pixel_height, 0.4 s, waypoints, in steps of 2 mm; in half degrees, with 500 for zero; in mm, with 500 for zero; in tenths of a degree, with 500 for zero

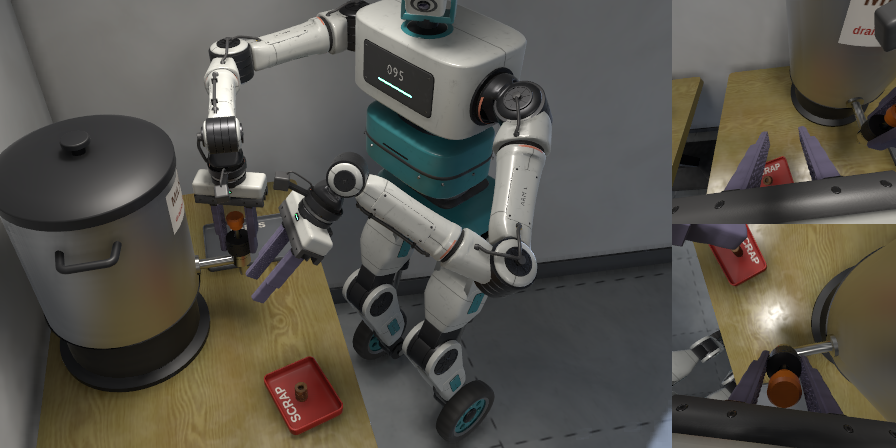R -205 888 963, 0 100 0, -99 0 12, 47. L -147 827 795, -61 77 -17, -27 0 96, 48. Base. Camera 1837, -1 66 75, 100 1 0

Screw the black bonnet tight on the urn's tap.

R239243474500595500490 L257282505 B500500500
